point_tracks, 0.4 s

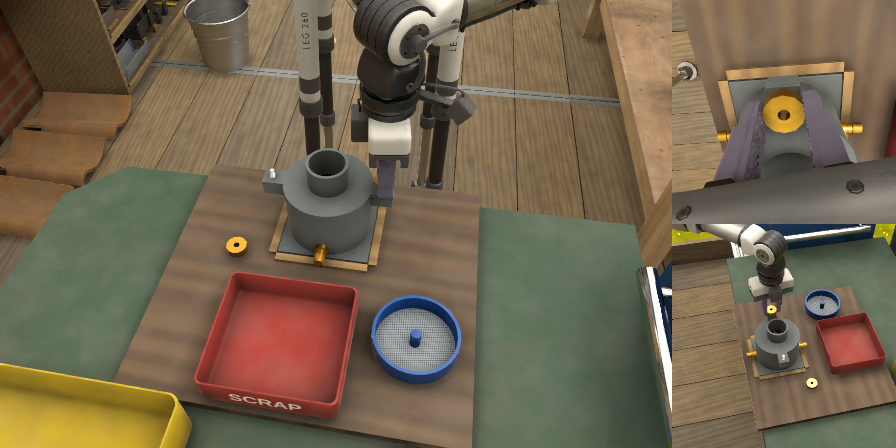R 66 -61 748, 3 64 77, -3 77 -64, 29. Camera 665, -3 -64 -77
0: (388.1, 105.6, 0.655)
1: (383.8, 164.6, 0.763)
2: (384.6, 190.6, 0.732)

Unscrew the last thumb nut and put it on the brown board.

0: (388.4, 104.7, 0.655)
1: (382.8, 160.3, 0.767)
2: (385.8, 194.2, 0.727)
